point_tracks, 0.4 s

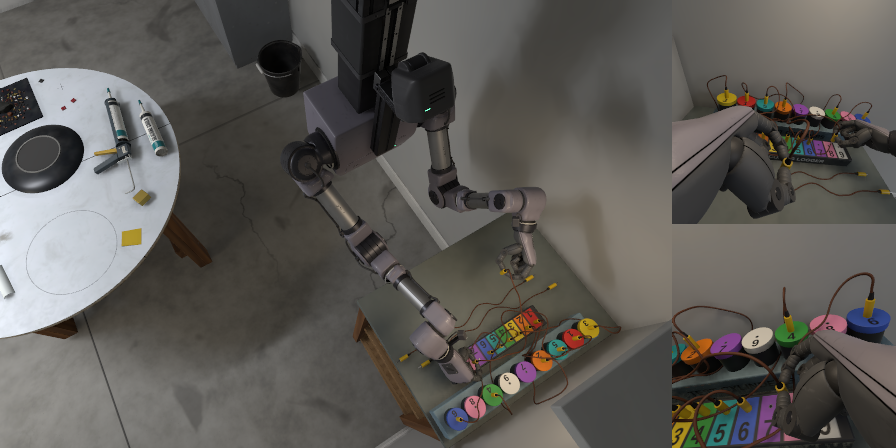R 414 409 1211, 68 2 73, 25 93 -26, 1, tips 16 35 108, 22 56 109, 5 45 62, -12 43 55, -28 40 51. L 488 142 1195, -56 67 48, -70 -70 16, 0, tips 15 -35 108, 22 -56 110, 5 -45 63, -12 -43 56, -28 -41 51. Base. Camera 1367, -1 -38 -92
0: (455.8, 370.8, 1.123)
1: (473.5, 357.4, 1.214)
2: (475.8, 364.5, 1.209)
3: (0.016, 0.035, 0.108)
4: (0.022, 0.056, 0.109)
5: (0.005, 0.045, 0.062)
6: (-0.012, 0.043, 0.055)
7: (-0.028, 0.040, 0.051)
10: (534.8, 245.0, 1.137)
11: (499.4, 269.0, 1.197)
12: (504.8, 274.1, 1.193)
13: (0.015, -0.035, 0.108)
14: (0.022, -0.056, 0.110)
15: (0.005, -0.045, 0.063)
16: (-0.012, -0.043, 0.056)
17: (-0.028, -0.041, 0.051)
base: (0.000, 0.000, 0.000)

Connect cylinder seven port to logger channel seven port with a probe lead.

0: (459.6, 369.5, 1.130)
1: (477.2, 356.1, 1.220)
2: (479.5, 363.0, 1.215)
3: (0.018, 0.042, 0.105)
4: (0.022, 0.049, 0.106)
5: (0.005, 0.045, 0.063)
7: (-0.027, 0.040, 0.051)
10: (534.8, 245.1, 1.137)
11: (499.4, 269.2, 1.197)
12: (504.7, 274.1, 1.193)
13: (0.017, -0.042, 0.105)
14: (0.021, -0.049, 0.106)
